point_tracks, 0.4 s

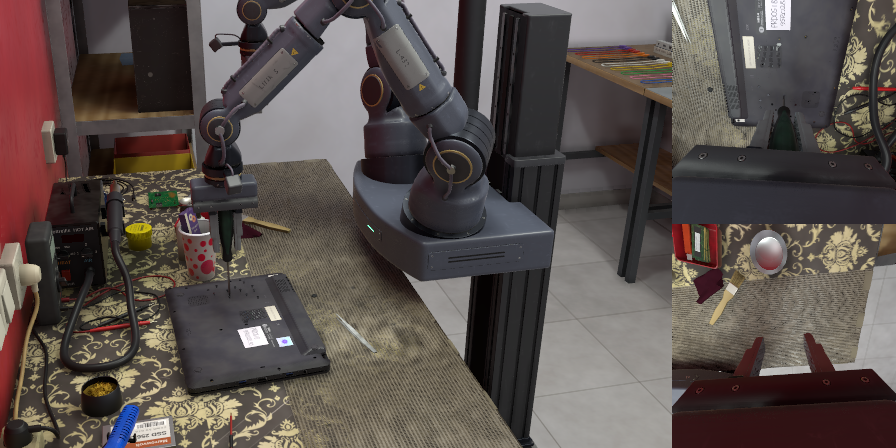R -189 -281 1887, -1 91 40, -24 -39 89, 50. L -195 35 1425, -1 91 41, -97 9 -22, 26. Base. Camera 747, 1 -91 -41
0: (252.8, 52.9, 1.839)
1: (256.9, 107.8, 1.856)
2: (252.5, 100.0, 1.919)
10: (222.2, 179.4, 1.377)
11: (212.7, 243.8, 1.420)
12: (238.7, 241.2, 1.431)
base: (0.000, 0.000, 0.000)

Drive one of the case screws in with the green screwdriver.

0: (252.7, 52.9, 1.839)
1: (256.8, 107.8, 1.856)
2: (252.4, 100.0, 1.919)
10: (228.0, 164.0, 1.405)
11: (225.6, 226.9, 1.451)
12: (236.6, 225.9, 1.456)
